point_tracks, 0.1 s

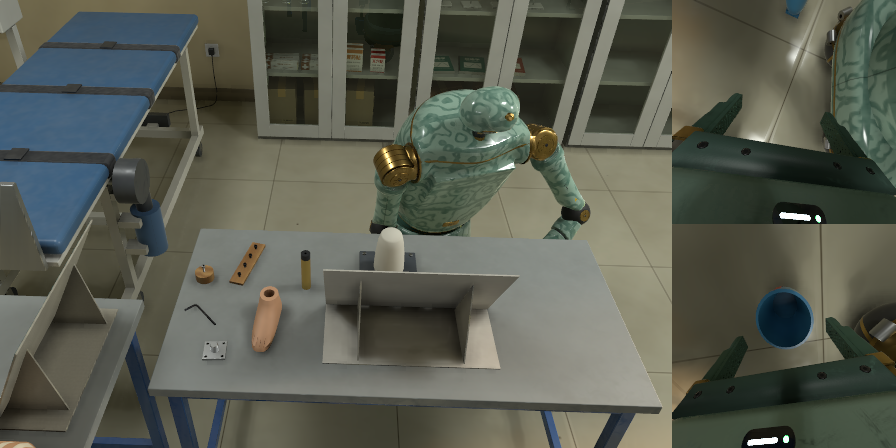R 94 460 2142, -1 79 61, 0 -61 79, 110. L 503 319 2113, -51 72 48, -14 -61 78, 110. Base. Camera 1868, 1 -78 -62
0: (362.7, 329.2, 2.068)
1: (362.0, 366.7, 2.090)
2: (360.7, 338.2, 2.193)
10: (499.8, 290.9, 2.056)
11: (472.3, 300.4, 2.164)
12: (484.1, 327.4, 2.063)
base: (0.000, 0.000, 0.000)

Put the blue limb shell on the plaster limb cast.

0: (362.6, 330.1, 2.071)
1: (362.0, 367.6, 2.093)
2: (360.7, 339.0, 2.196)
